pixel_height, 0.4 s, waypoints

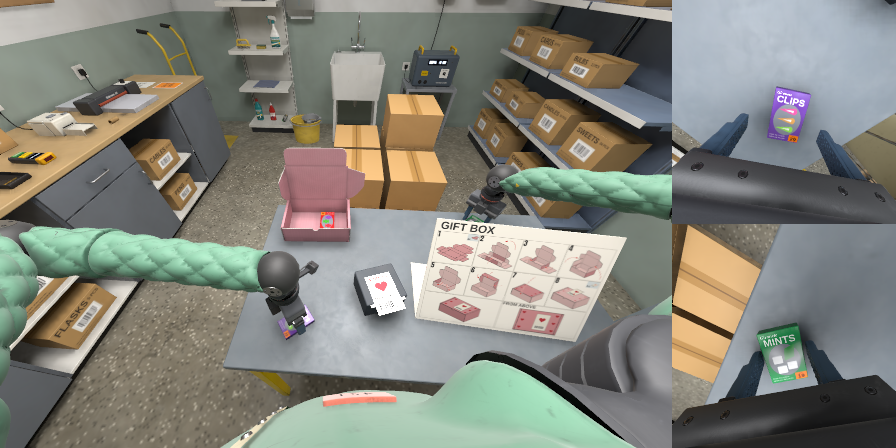R 540 658 613, 0 100 0, 62 0 -78, 58. L -118 614 239, 0 100 0, 54 0 -84, 95. Base. Head -13 47. Camera 674, 0 74 68, 100 0 0

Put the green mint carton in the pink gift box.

R473221016500500500497 L291312060 B500500500
